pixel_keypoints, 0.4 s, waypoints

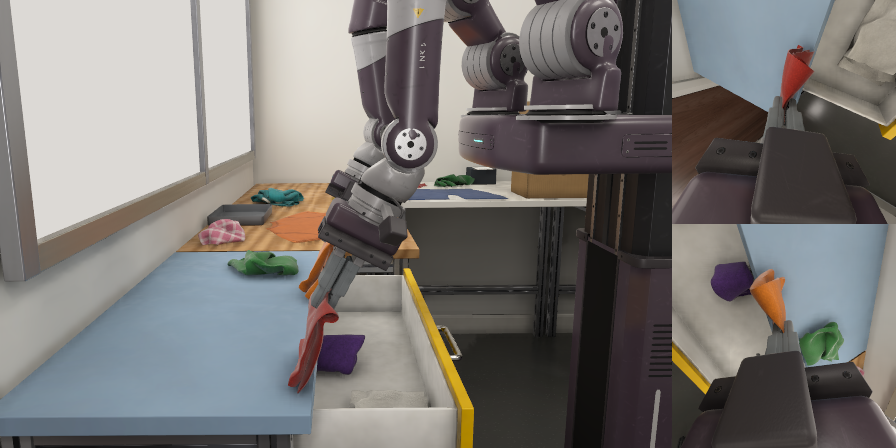R -12 25 1087, -46 89 8, -89 -46 -4, 3. L -15 96 725, -46 87 17, 89 44 13, 7. Base. Camera 1136, -1 -98 -19

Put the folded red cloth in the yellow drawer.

R517396520511488523502485528 L523429519516564524499562518 B500500500
